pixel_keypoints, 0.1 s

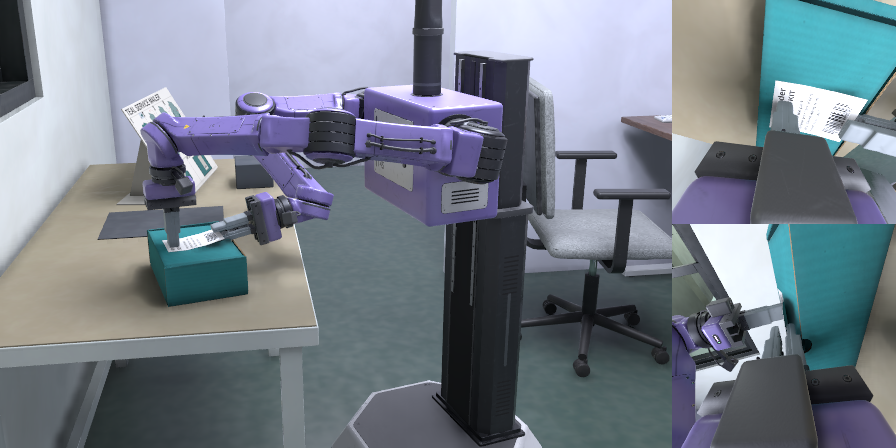R -239 16 1550, -91 29 -28, 18 91 37, 10. L -326 31 1520, 1 95 31, 93 -12 34, 0. Base. Camera 585, -2 -95 -31

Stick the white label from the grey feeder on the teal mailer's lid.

R447480505391495505394515505 L333440500343524501333526501 B500500500
